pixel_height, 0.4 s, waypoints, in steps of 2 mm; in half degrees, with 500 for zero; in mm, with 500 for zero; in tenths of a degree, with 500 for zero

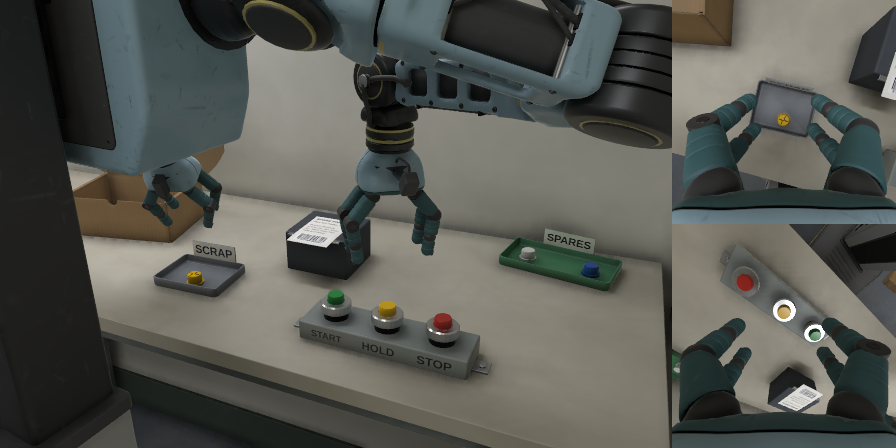R 63 337 724, 0 100 1, -98 0 -21, 79, tips 19 -48 131, 19 47 131, -19 47 131, -19 -47 131. L -252 364 927, 8 88 47, 98 0 -17, 55, tips 19 36 131, 19 -35 131, -19 -35 131, -19 35 131. Base. Camera 1277, -1 39 92, 100 2 0

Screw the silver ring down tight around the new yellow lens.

R387233478499500500501t500499500i500501500m500501500r500499500 L189211456500500500501t500500500i500500500r500500500 B500500500
